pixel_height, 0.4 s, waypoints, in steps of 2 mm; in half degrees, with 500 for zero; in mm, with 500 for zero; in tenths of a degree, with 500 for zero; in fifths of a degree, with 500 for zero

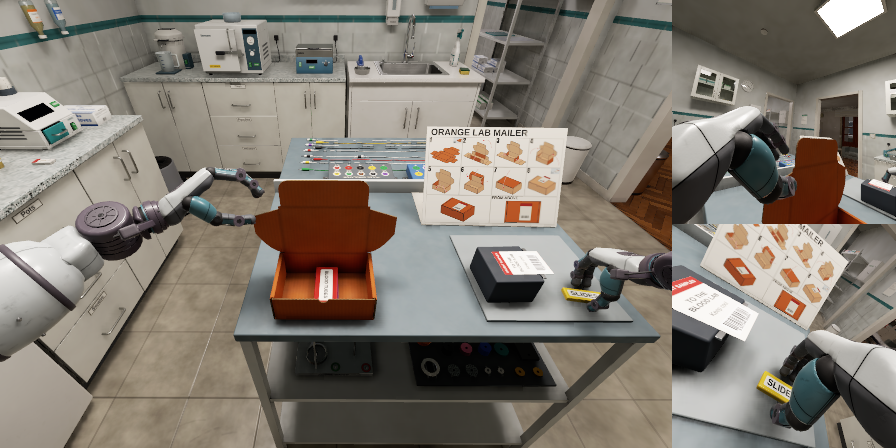R 597 577 475, 3 100 4, 19 -5 98, 51, tips 21 23 153, 30 94 155, 6 94 154. L -181 370 541, 86 47 18, -19 63 -75, 40, tips 21 -28 153, 30 -88 154, 6 -88 155. Base. Head 0 38. Camera 1457, 0 62 79, 100 0 0

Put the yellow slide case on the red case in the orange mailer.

R586292438498500502479t500505500i500495500m500495500 L250203543500500500499t500500500i500501500 B500500500
